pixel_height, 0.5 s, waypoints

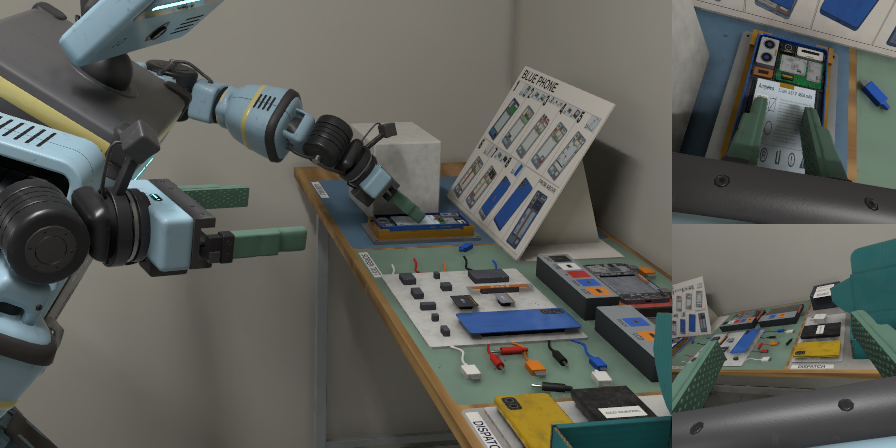R -64 288 997, 87 7 50, 49 8 -87, 110. L 149 544 1930, 75 64 14, 19 0 -98, 30. Base. Camera 585, 0 28 96, 100 -1 0

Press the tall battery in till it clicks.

R262216297 L412219026500500500500 B500500500
